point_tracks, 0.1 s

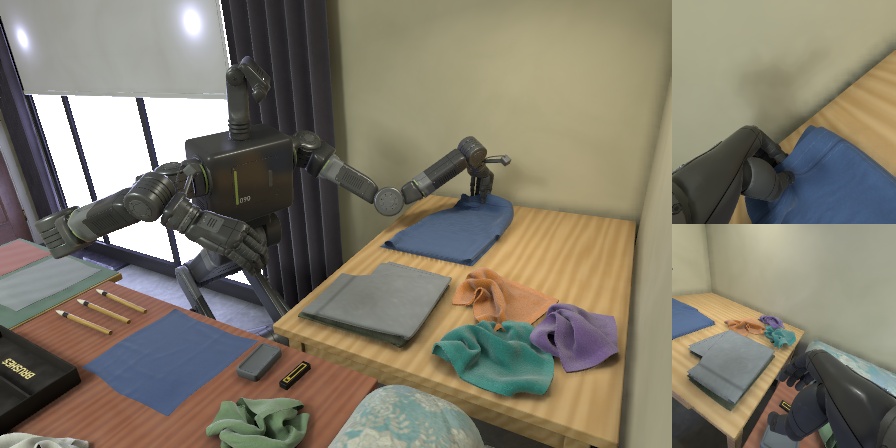R -173 70 930, 34 68 65, 90 -3 -44, 45, tips 15 17 124, 21 77 125, 4 77 125, -13 77 122, -28 79 109. L 512 -86 1595, 7 92 39, -57 36 -74, 0, tips 16 -39 124, 22 -55 127, 1 -51 125, -13 -47 122, -28 -49 109. Base. Camera 1413, -7 -92 -40
0: (218.8, 216.3, 0.853)
1: (236.0, 257.5, 0.945)
2: (262.3, 257.5, 0.916)
3: (0.015, 0.017, 0.124)
4: (0.021, 0.077, 0.125)
5: (0.004, 0.077, 0.125)
6: (-0.013, 0.077, 0.122)
7: (-0.028, 0.079, 0.109)
10: (485.4, 164.5, 1.548)
11: (482.2, 199.1, 1.588)
12: (484.2, 197.2, 1.602)
13: (0.016, -0.039, 0.124)
14: (0.022, -0.055, 0.127)
15: (0.001, -0.051, 0.125)
16: (-0.013, -0.047, 0.122)
17: (-0.028, -0.049, 0.109)
base: (0.000, 0.000, 0.000)

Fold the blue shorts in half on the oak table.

0: (218.9, 216.6, 0.853)
1: (236.0, 257.7, 0.945)
2: (262.3, 257.8, 0.916)
4: (0.021, 0.076, 0.125)
5: (0.004, 0.076, 0.125)
10: (485.4, 162.4, 1.544)
11: (482.3, 197.1, 1.584)
12: (484.2, 195.2, 1.598)
13: (0.022, -0.080, 0.099)
14: (0.018, -0.025, 0.112)
15: (0.005, -0.040, 0.119)
16: (-0.013, -0.048, 0.121)
17: (-0.027, -0.050, 0.109)
